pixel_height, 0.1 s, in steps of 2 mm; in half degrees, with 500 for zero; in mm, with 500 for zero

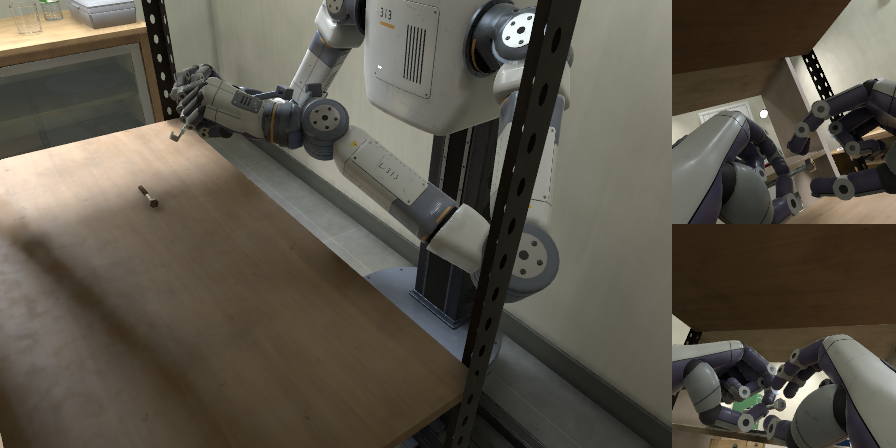R -219 315 780, -10 14 -99, -32 -94 -10, 24, tips 15 27 124, 24 66 126, 6 66 125, -10 40 66, -22 39 60. L -231 323 747, -83 51 22, 54 84 11, 0, tips 18 -39 106, 19 -52 108, 6 -45 63, -10 -42 56, -22 -42 51. Camera 1279, 0 56 83, 100 -1 0

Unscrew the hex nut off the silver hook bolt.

R195108482500500501500t500500500i500500499m501500500r500500500l500500500 L183121478500500500501t501488496i505518483m500500500r500501501l501501501
